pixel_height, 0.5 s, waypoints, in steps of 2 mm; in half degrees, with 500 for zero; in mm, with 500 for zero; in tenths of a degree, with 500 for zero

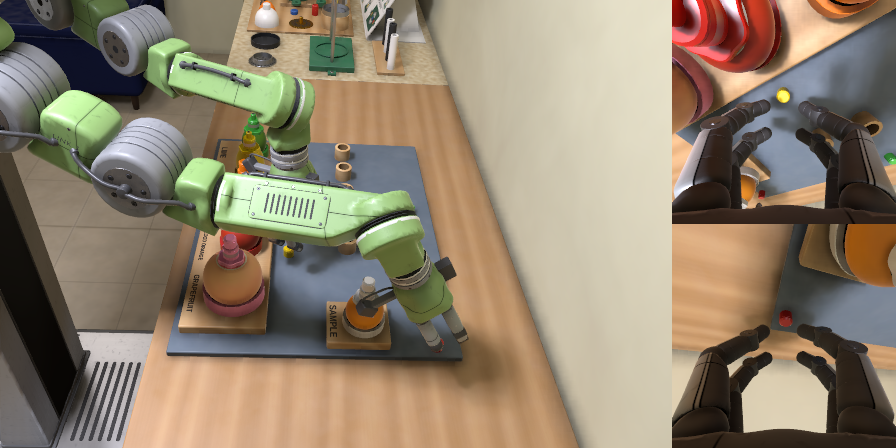R 201 672 555, 45 88 13, -28 0 96, 29, tips 19 -23 147, 18 22 146, -18 23 147, -18 -23 147. L -28 674 750, 9 100 -4, 48 0 88, 31, tips 18 23 146, 18 -23 147, -18 -23 147, -18 23 146. Base. Camera 1604, 4 65 76, 100 -6 0

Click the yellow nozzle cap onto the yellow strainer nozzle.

R440325466500500500501i500500500m500500500r500500500 L296251445500500501501t501501501i500500500m500500500r500501501 B500500500
